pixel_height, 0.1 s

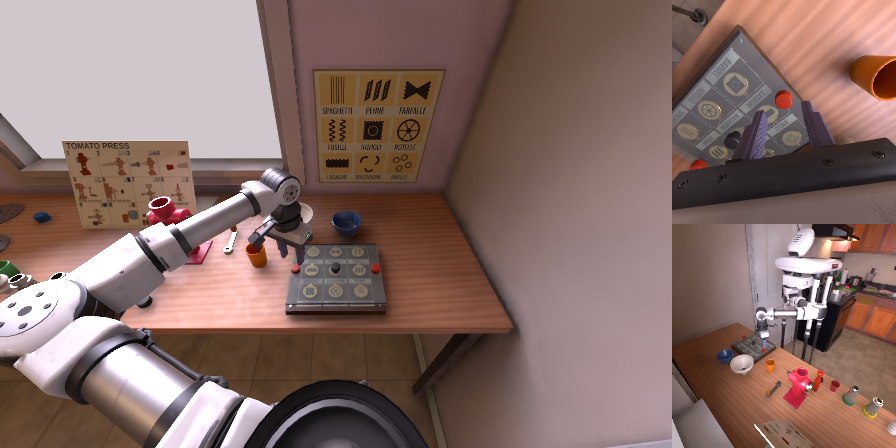R -117 505 414, -1 100 -1, -89 -1 45, 42. Base. Head 0 43. Camera 610, 0 68 73, 100 0 0

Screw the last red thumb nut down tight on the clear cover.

R285251142500500500500 B500500500 E499499
